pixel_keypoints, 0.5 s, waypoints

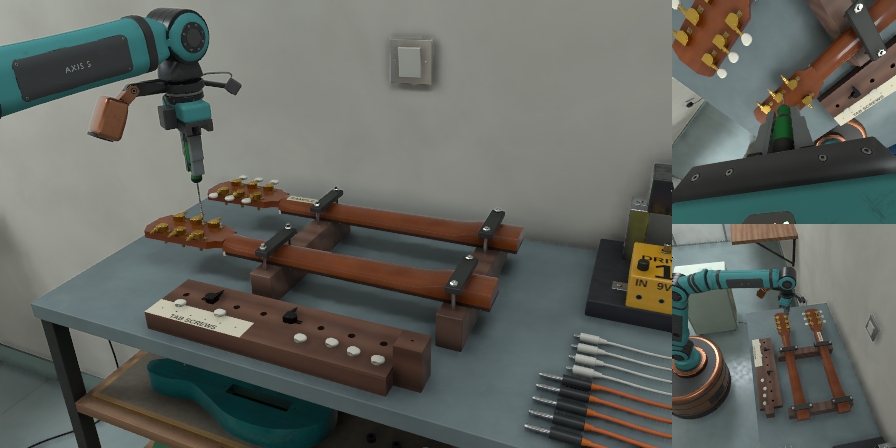R -250 -102 1089, 4 90 43, 54 34 -77, 20. Base. Camera 555, -4 -91 -42

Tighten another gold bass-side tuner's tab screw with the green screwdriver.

R349316502358412496360418508 B500500500
